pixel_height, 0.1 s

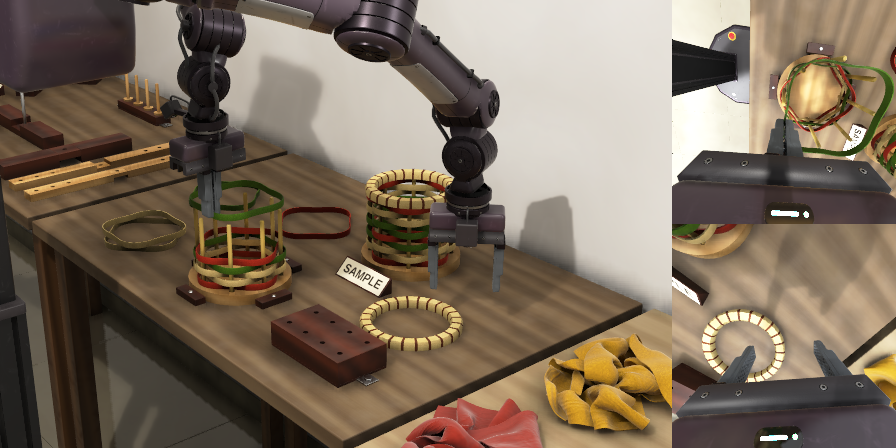R 193 751 1551, 0 100 0, 99 0 -12, 84. L -201 660 1633, 0 100 0, 76 0 65, 2. Base. Camera 821, 0 39 92, 100 1 0

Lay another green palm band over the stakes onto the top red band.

R464281070500500500500 L211210156500498500498 B500500500
